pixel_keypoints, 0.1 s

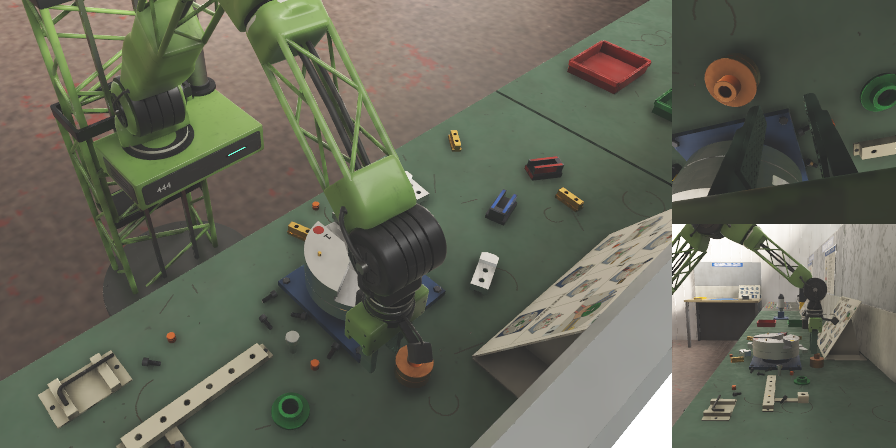R 65 196 873, -3 69 72, -74 47 -48, 39. Base. Camera 838, 2 -70 -72

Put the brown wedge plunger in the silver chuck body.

R550625500 B500500500
